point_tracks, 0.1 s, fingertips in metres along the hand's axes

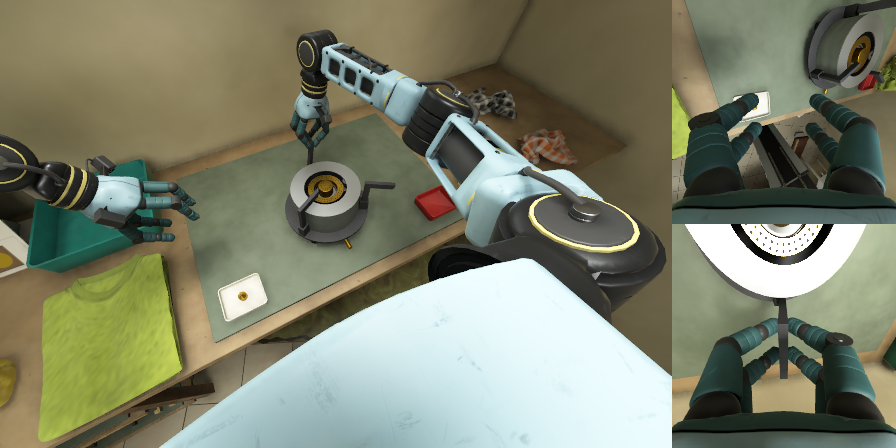R -77 -239 689, -18 55 82, -87 29 -39, 3, tips 19 -10 130, 19 9 131, -19 9 130, -19 -10 130. L -305 -10 469, 41 27 87, 79 -58 -20, 52, tips 19 34 131, 19 -34 131, -19 -34 131, -19 34 131. Base. Head -34 59. Camera 665, 0 -51 -86
0: (312.1, 97.0, 0.591)
1: (311.5, 137.6, 0.694)
2: (304.0, 138.9, 0.685)
3 thumb: (0.019, -0.010, 0.130)
4 index: (0.019, 0.009, 0.131)
5 middle: (-0.019, 0.009, 0.130)
6 ring: (-0.019, -0.010, 0.130)
10: (97.6, 195.1, 0.365)
11: (188.8, 206.7, 0.462)
12: (164.1, 228.8, 0.476)
13 thumb: (0.019, 0.034, 0.131)
14 index: (0.019, -0.034, 0.131)
15 middle: (-0.019, -0.034, 0.131)
16 ring: (-0.019, 0.034, 0.131)
base: (0.000, 0.000, 0.000)
head: (-0.591, 1.030)

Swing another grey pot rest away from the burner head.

0: (313.5, 97.9, 0.595)
1: (311.9, 138.4, 0.696)
2: (305.5, 139.5, 0.688)
3 thumb: (0.019, 0.018, 0.112)
4 index: (0.019, -0.032, 0.097)
5 middle: (-0.019, -0.029, 0.100)
6 ring: (-0.019, 0.029, 0.100)
10: (97.5, 195.1, 0.365)
11: (188.9, 206.7, 0.462)
12: (164.0, 228.9, 0.476)
14 index: (0.019, -0.034, 0.132)
15 middle: (-0.019, -0.034, 0.132)
16 ring: (-0.019, 0.034, 0.132)
